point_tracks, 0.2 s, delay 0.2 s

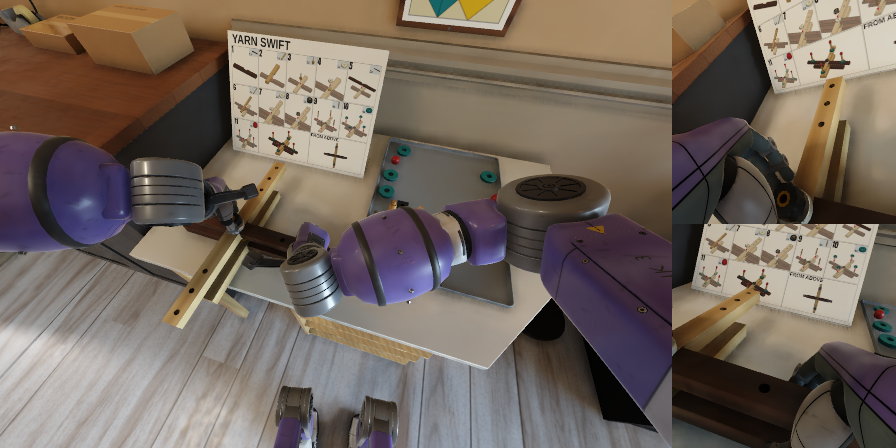R -90 62 525, -40 40 83, 31 -79 53, 35, tips 15 23 124, 21 72 125, 4 73 125, -13 69 121. L -215 -10 489, 1 56 83, 40 76 -52, 40, tips 15 -19 124, 24 -74 125, 6 -74 125, -10 -40 66. Base. Head 7 56. Camera 493, 0 -56 -83
0: (311.4, 231.3, 0.425)
1: (289.1, 261.9, 0.510)
2: (299.1, 240.8, 0.539)
3: (0.015, 0.023, 0.124)
4: (0.021, 0.072, 0.125)
5: (0.004, 0.073, 0.125)
6: (-0.013, 0.069, 0.121)
10: (203.6, 176.2, 0.390)
11: (233.7, 229.3, 0.474)
12: (228.8, 207.7, 0.505)
13: (0.015, -0.019, 0.124)
14: (0.024, -0.074, 0.125)
15: (0.006, -0.074, 0.125)
16: (-0.010, -0.040, 0.066)
base: (0.000, 0.000, 0.000)
head: (0.118, 0.980)

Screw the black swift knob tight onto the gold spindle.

0: (311.5, 231.2, 0.425)
1: (290.6, 258.9, 0.514)
2: (297.8, 243.6, 0.535)
3: (0.016, 0.047, 0.117)
4: (0.020, 0.057, 0.122)
5: (0.004, 0.065, 0.123)
6: (-0.013, 0.067, 0.121)
10: (204.1, 175.7, 0.390)
11: (239.1, 220.2, 0.486)
12: (222.6, 215.5, 0.492)
13: (0.015, -0.031, 0.124)
14: (0.024, -0.063, 0.125)
15: (0.006, -0.062, 0.125)
head: (0.119, 0.980)
